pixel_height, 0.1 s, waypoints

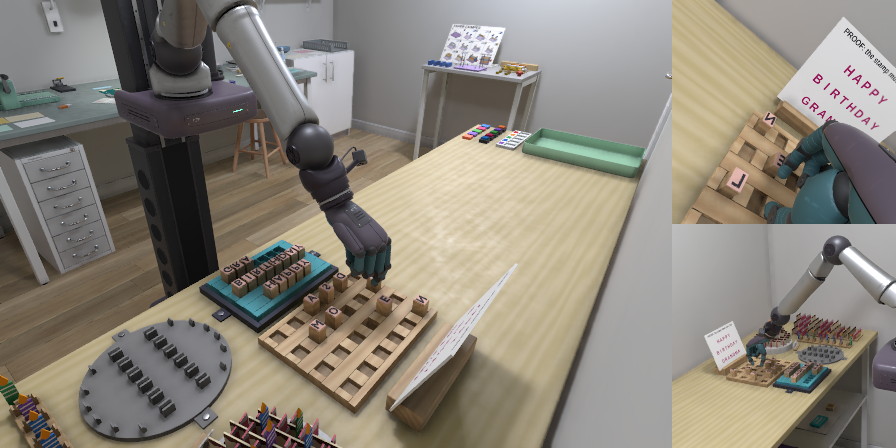R 61 431 557, 0 100 0, 77 0 -63, 14, tips 14 26 124, 15 67 125, 7 43 74, -10 40 66, -22 39 59. Camera 503, 1 51 86, 100 -2 0

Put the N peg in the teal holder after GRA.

R400281071500499500501t500500500i500501500m500500500r500500500l500500500
